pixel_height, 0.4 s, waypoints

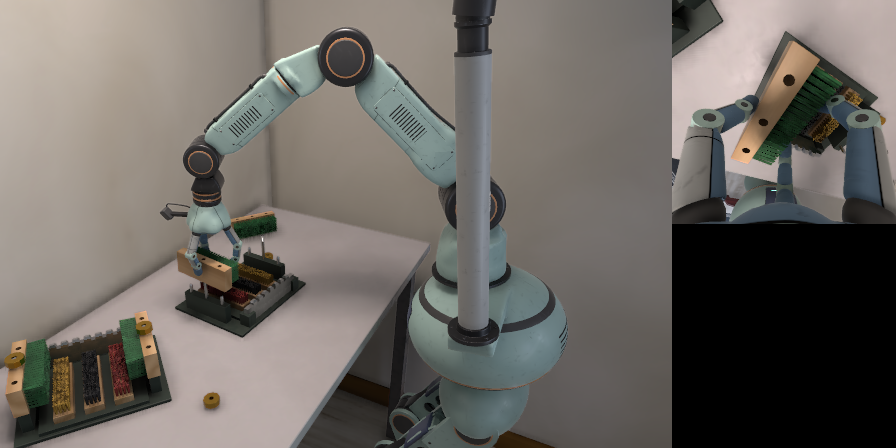R -274 573 980, -5 100 3, 50 -1 86, 70, tips 0 -40 149, 37 24 148, -37 24 148. Base. Camera 714, 1 44 90, 100 -2 0

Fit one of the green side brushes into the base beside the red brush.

R211261137500500500485t500515497i492490499m507491499 B500500500
